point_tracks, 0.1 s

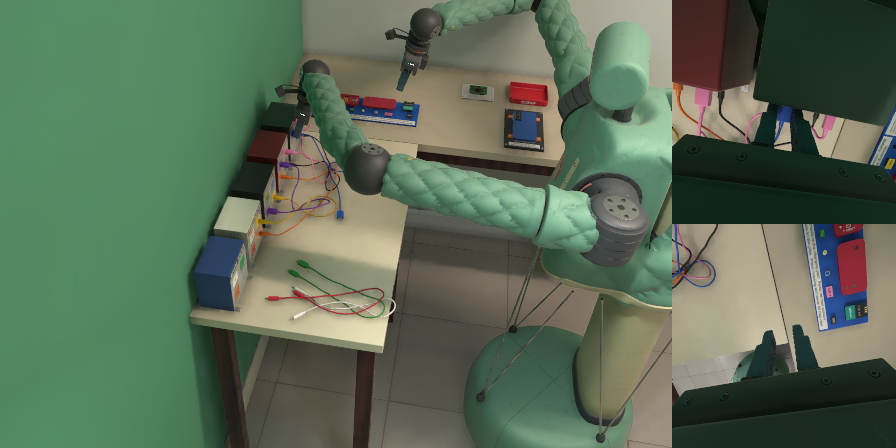R 196 -419 2166, -27 67 69, 19 -66 72, 23. L -114 -277 2169, -26 67 69, 18 -67 72, 17. Base. Camera 1366, 1 -73 -68
0: (414.1, 49.5, 2.084)
1: (399.5, 86.9, 2.151)
2: (401.2, 79.4, 2.182)
10: (306.6, 99.0, 2.086)
11: (298.5, 127.0, 2.183)
12: (295.7, 134.2, 2.156)
base: (0.000, 0.000, 0.000)

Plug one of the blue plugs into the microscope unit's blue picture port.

0: (414.1, 49.5, 2.083)
1: (399.5, 86.9, 2.151)
2: (401.3, 79.4, 2.182)
10: (306.8, 98.9, 2.086)
11: (299.3, 125.5, 2.188)
12: (295.5, 135.6, 2.151)
